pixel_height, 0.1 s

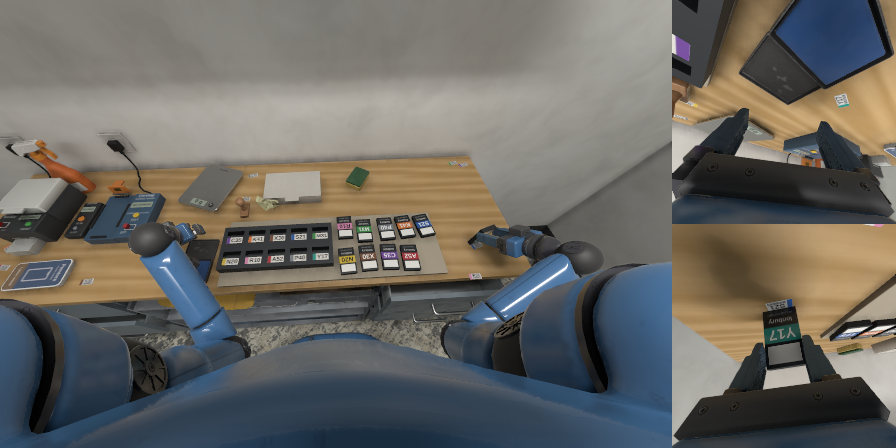R 488 620 357, -25 70 67, -94 0 -35, 51. L -473 614 340, -32 82 47, -82 0 -57, 94. Base. Camera 690, 0 84 54, 100 0 0

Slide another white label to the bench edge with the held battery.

R491239067499515500493 L184237076 B500500500
